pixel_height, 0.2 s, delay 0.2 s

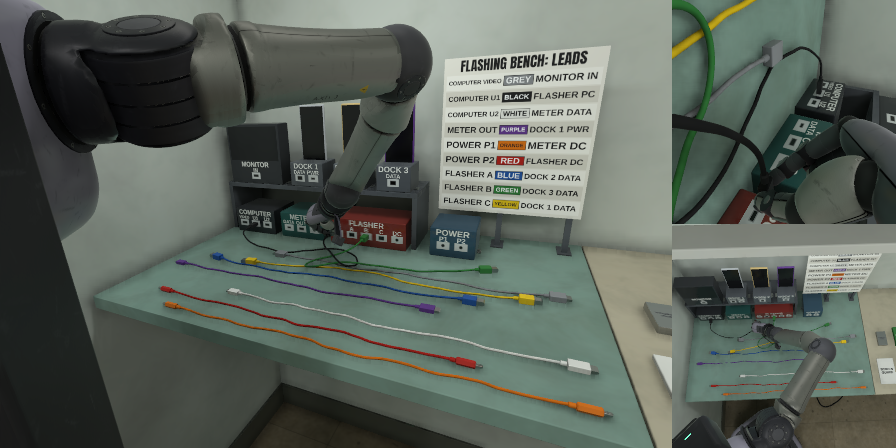R -33 313 850, 31 73 61, -90 0 44, 2, tips 12 30 105, 13 51 106, 5 38 54, -8 36 48. Base. Camera 362, -2 33 95, 100 5 0

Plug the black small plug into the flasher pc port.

R331234036499504501498t502510497i501491497m500500500r500500500 B500500500
